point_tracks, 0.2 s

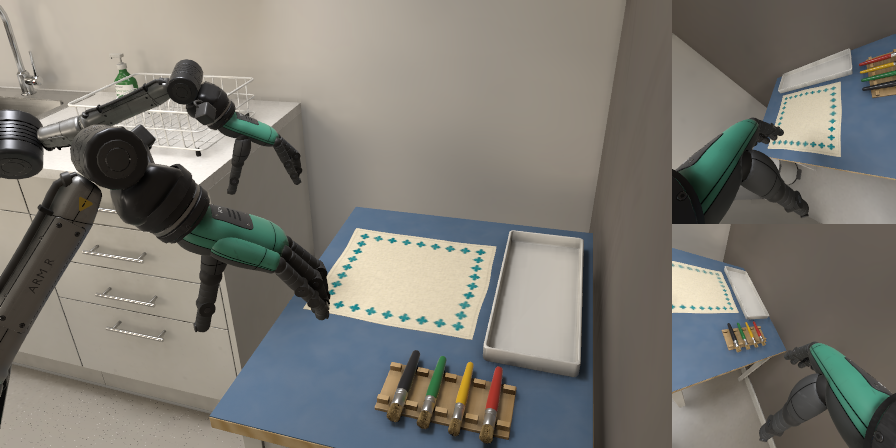R -79 88 630, 6 87 48, 96 -19 21, 96, tips 15 -12 123, 21 106 124, 4 106 125, -13 107 122, -28 104 102. L -129 -74 1095, 6 87 48, -96 19 -21, 96, tips 15 12 123, 21 -106 124, 4 -106 125, -13 -107 122, -28 -104 102. Base. Camera 705, -6 -87 -49
0: (242.6, 204.8, 0.572)
1: (201.9, 320.0, 0.618)
2: (312.4, 295.8, 0.642)
3: (0.015, -0.012, 0.123)
4: (0.021, 0.106, 0.124)
5: (0.004, 0.106, 0.125)
6: (-0.013, 0.107, 0.122)
7: (-0.028, 0.104, 0.102)
10: (255.0, 117.9, 1.037)
11: (231.3, 187.2, 1.083)
12: (294.7, 176.2, 1.108)
13: (0.015, 0.012, 0.123)
14: (0.021, -0.106, 0.124)
15: (0.004, -0.106, 0.125)
16: (-0.013, -0.107, 0.122)
17: (-0.028, -0.104, 0.102)
base: (0.000, 0.000, 0.000)

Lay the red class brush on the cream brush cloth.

0: (242.8, 205.7, 0.571)
1: (202.1, 320.9, 0.617)
2: (312.7, 296.7, 0.641)
10: (255.1, 117.9, 1.036)
11: (231.3, 187.3, 1.082)
12: (294.8, 176.2, 1.107)
base: (0.007, 0.013, -0.016)
